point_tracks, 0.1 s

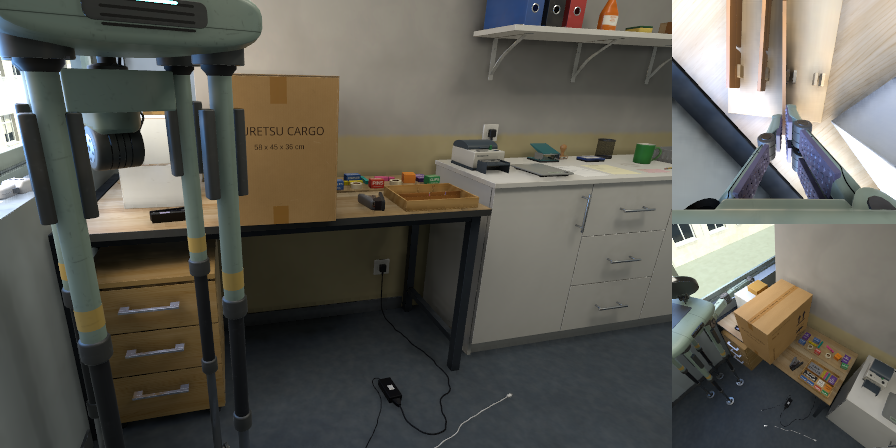R -854 -199 1723, 3 88 48, 91 18 -38, 3. Base. Camera 1194, 2 -94 -33
0: (119.5, 146.7, 1.665)
1: (125.5, 174.4, 1.727)
2: (129.5, 175.1, 1.718)
base: (0.000, 0.000, 0.000)

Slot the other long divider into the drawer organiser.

0: (120.3, 146.7, 1.664)
1: (127.0, 174.7, 1.724)
2: (130.7, 175.1, 1.717)
